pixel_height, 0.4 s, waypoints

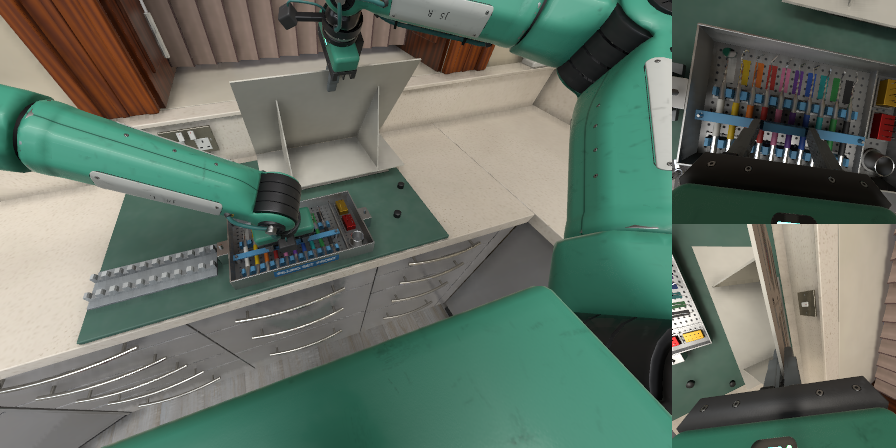R -11 220 589, -15 87 48, -27 -50 82, 3. L -112 458 320, -10 94 31, 95 0 31, 69. Base. Camera 510, 0 77 63, 100 0 0

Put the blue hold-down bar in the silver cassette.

R326083290500500500526 L286240061500500500499 B500500500
